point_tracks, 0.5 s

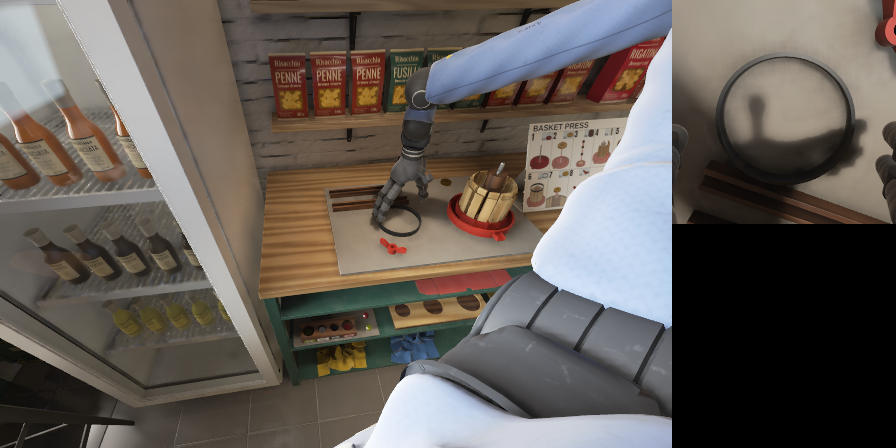R 214 -62 878, 1 73 68, -89 32 -33, 152, tips 0 -91 177, 15 90 178, -15 91 178. Base. Camera 639, 0 -73 -68
0: (407.3, 172.1, 0.796)
1: (421.8, 196.3, 0.906)
2: (378.7, 211.9, 0.850)
3: (0.000, -0.091, 0.177)
4: (0.015, 0.090, 0.178)
5: (-0.015, 0.091, 0.178)
base: (0.000, 0.000, 0.000)

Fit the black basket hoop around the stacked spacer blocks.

0: (404.6, 183.0, 0.821)
1: (418.9, 205.2, 0.931)
2: (377.0, 220.9, 0.875)
3: (0.000, -0.092, 0.177)
4: (0.015, 0.091, 0.178)
5: (-0.015, 0.090, 0.179)
